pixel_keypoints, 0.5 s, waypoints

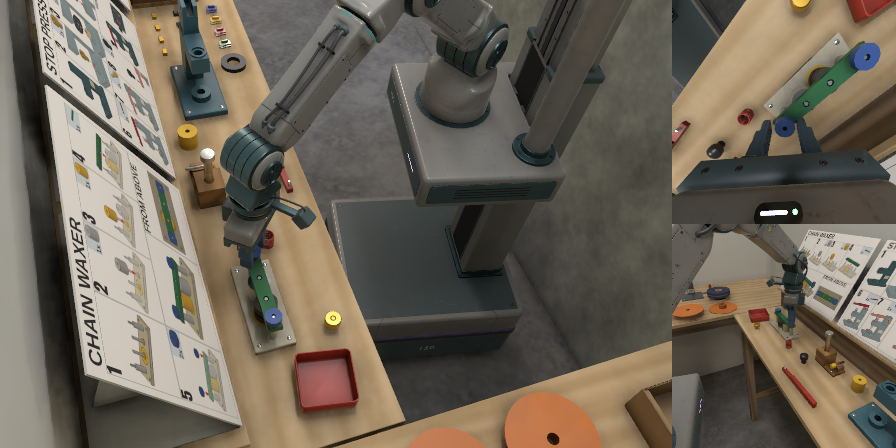R -138 44 1104, -10 60 79, -34 73 -60, 36. Camera 996, 10 -60 -79

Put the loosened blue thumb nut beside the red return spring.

R416471500433538489399539512
